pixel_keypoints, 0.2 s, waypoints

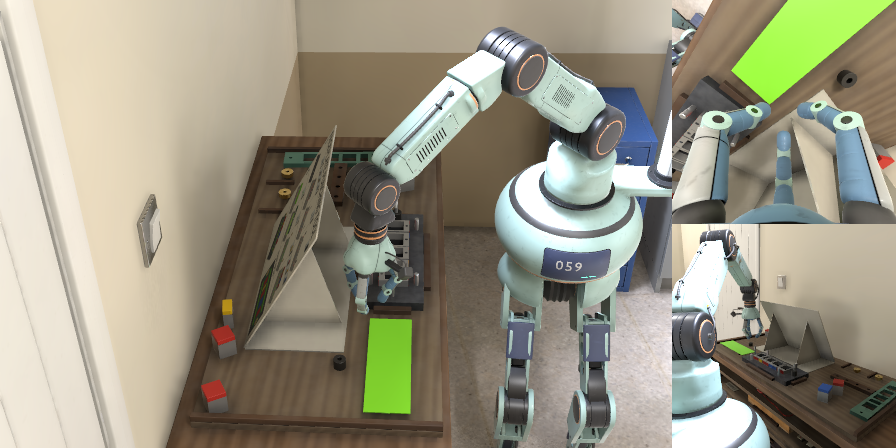R 61 140 1674, 0 80 60, -97 13 -19, 36, tips 0 -26 147, 22 13 147, -23 13 147. Base. Camera 1165, -3 -83 -56

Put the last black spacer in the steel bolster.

R520566484533635487503646483t500500500i500500500m500500500 B500500500
